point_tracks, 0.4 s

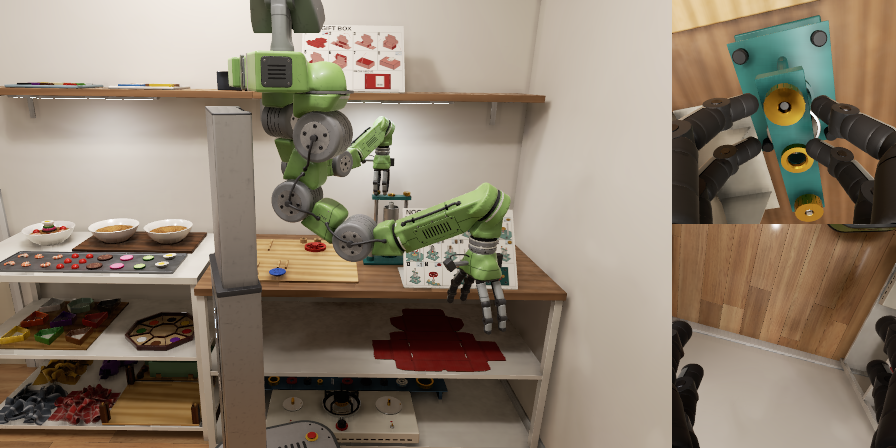R 318 199 1068, -2 95 30, -32 -29 90, 126, tips 18 -74 147, 18 74 147, -18 74 147, -18 -74 147. L 185 -138 1913, 0 95 32, 22 -31 93, 37, tips 18 27 146, 18 -26 146, -18 -25 146, -18 26 146. Base. Camera 1522, 1 -95 -30
0: (479.6, 261.2, 1.032)
1: (493.7, 325.5, 1.002)
2: (456.3, 296.0, 1.134)
3: (0.018, -0.074, 0.147)
4: (0.018, 0.074, 0.147)
5: (-0.018, 0.074, 0.147)
6: (-0.018, -0.074, 0.147)
10: (381.2, 160.3, 1.875)
11: (381.1, 187.7, 1.939)
12: (379.3, 191.0, 1.887)
13: (0.018, 0.027, 0.146)
14: (0.018, -0.026, 0.146)
15: (-0.018, -0.025, 0.146)
16: (-0.018, 0.026, 0.146)
base: (0.000, 0.000, 0.000)

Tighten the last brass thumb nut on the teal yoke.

0: (479.5, 261.1, 1.032)
1: (493.7, 325.4, 1.003)
2: (456.2, 296.0, 1.135)
10: (379.5, 159.5, 1.889)
11: (373.6, 187.1, 1.947)
12: (383.8, 189.6, 1.908)
13: (0.018, 0.026, 0.146)
